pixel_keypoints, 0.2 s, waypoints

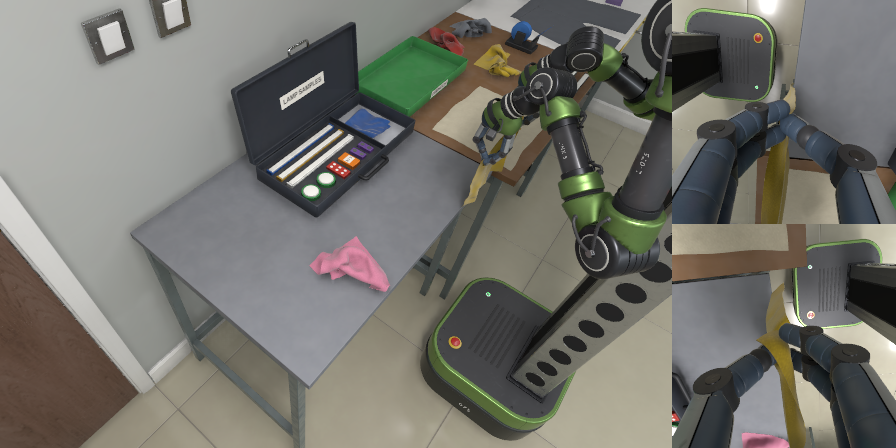R 508 -289 1207, -3 65 76, 78 49 -39, 0, tips 0 -6 147, 12 5 148, -12 5 147. L 378 -168 1100, -3 65 76, -79 -49 38, 0, tips 0 6 146, 12 -4 147, -12 -5 148. Base. Camera 1761, 5 -63 -77

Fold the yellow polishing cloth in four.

R705301511683354511693361508t500513493i500488494m500490495 L670358511651412510658418510t500488494i500510496m500511495 B500500500
